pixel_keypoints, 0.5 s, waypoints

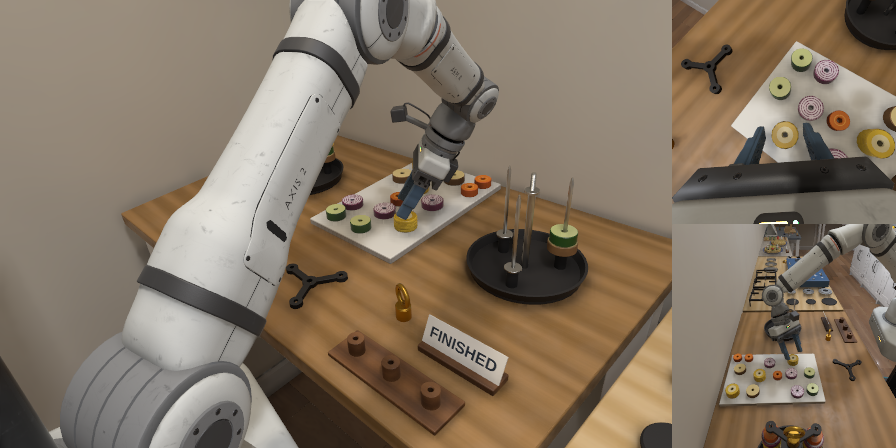R 126 -38 932, -39 75 54, 14 -53 84, 53. Base. Camera 1393, -11 -85 -52

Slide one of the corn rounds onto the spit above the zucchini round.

R600412519568503521569475515 B500500500
